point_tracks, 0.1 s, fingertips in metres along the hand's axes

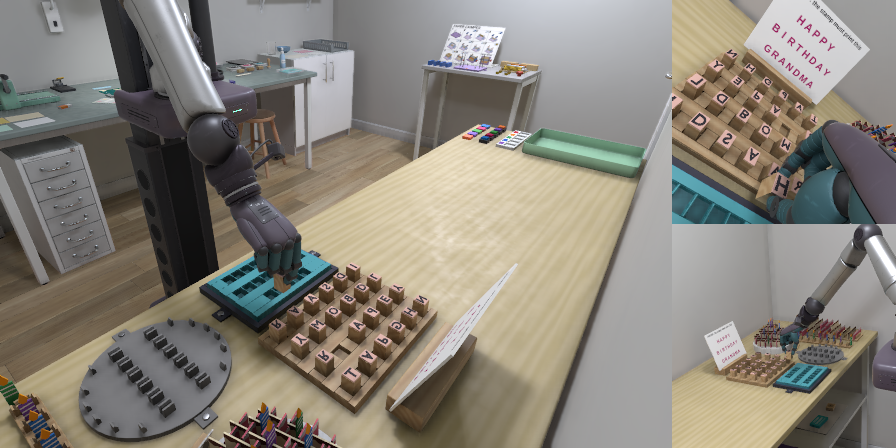R -92 83 663, -2 87 50, 78 33 -54, 6, tips 15 33 124, 16 62 125, 6 45 63, -10 42 56, -22 42 51. Camera 503, 2 -86 -51
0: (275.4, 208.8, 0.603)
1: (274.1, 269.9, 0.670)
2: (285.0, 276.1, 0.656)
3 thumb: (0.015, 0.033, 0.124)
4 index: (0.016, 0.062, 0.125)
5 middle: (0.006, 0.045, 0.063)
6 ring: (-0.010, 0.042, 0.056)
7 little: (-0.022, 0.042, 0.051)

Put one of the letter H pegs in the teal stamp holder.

0: (262.3, 203.5, 0.623)
1: (263.4, 263.7, 0.689)
2: (271.5, 268.3, 0.678)
3 thumb: (0.020, 0.071, 0.104)
4 index: (0.023, 0.024, 0.103)
5 middle: (0.006, 0.044, 0.063)
6 ring: (-0.010, 0.043, 0.056)
7 little: (-0.021, 0.041, 0.051)
